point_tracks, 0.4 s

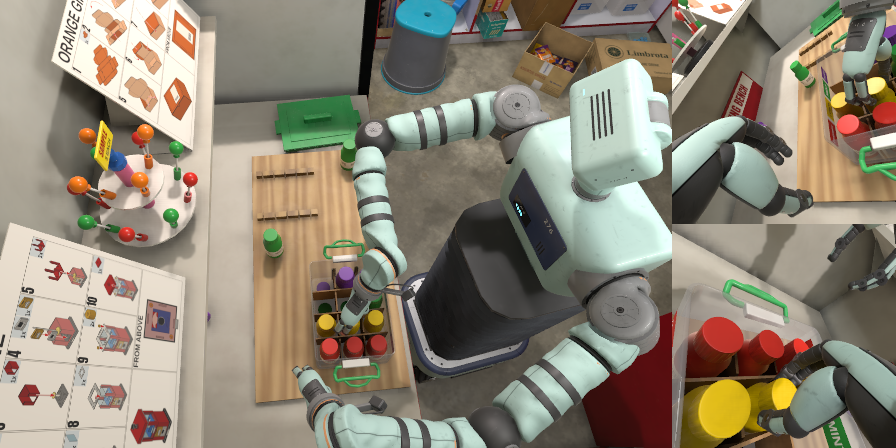R 36 226 1002, -4 43 90, -67 66 -34, 30, tips 13 17 105, 17 60 105, 4 61 105. L -41 319 840, -1 44 90, 62 71 -34, 40, tips 12 -13 105, 18 -65 106, 4 -66 105. Base. Camera 1109, 1 -44 -90
0: (354.9, 307.7, 0.894)
1: (357.7, 312.6, 1.011)
2: (343.5, 328.6, 0.994)
3: (0.013, 0.017, 0.105)
4: (0.017, 0.060, 0.105)
5: (0.004, 0.061, 0.105)
10: (311.7, 380.4, 0.732)
11: (323.2, 400.3, 0.830)
12: (304.6, 374.6, 0.850)
13: (0.012, -0.013, 0.105)
14: (0.018, -0.065, 0.106)
15: (0.004, -0.066, 0.105)
base: (0.000, 0.000, 0.000)

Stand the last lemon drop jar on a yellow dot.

0: (354.3, 302.1, 0.868)
1: (358.0, 306.9, 0.986)
2: (341.8, 325.1, 0.967)
3: (0.013, 0.014, 0.105)
4: (0.018, 0.063, 0.106)
5: (0.004, 0.064, 0.105)
10: (311.8, 380.3, 0.732)
11: (323.3, 400.4, 0.829)
12: (304.6, 374.5, 0.850)
13: (0.013, -0.012, 0.105)
